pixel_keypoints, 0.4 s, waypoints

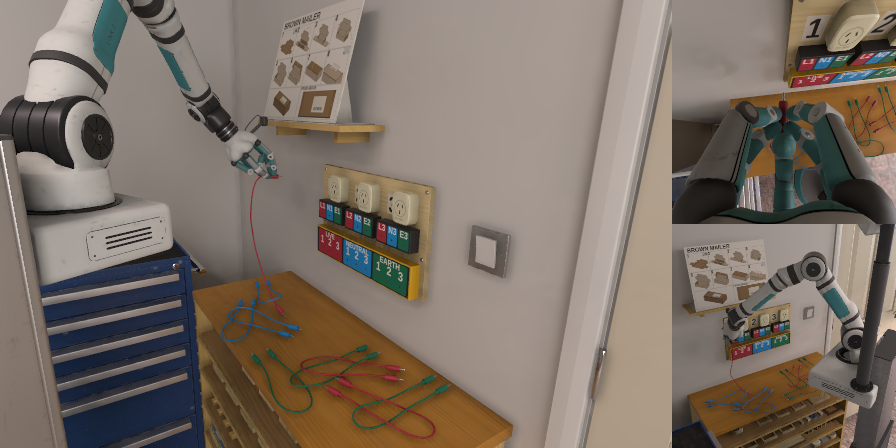R -201 -144 1227, 60 68 43, -30 69 -66, 15, tips 0 -18 147, 18 -6 147, 4 6 142, 12 -17 94, -9 -5 143. Camera 593, 2 -97 -26

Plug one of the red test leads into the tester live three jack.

R400344474432383487428398483i500500500m488489488r500500500l511508492
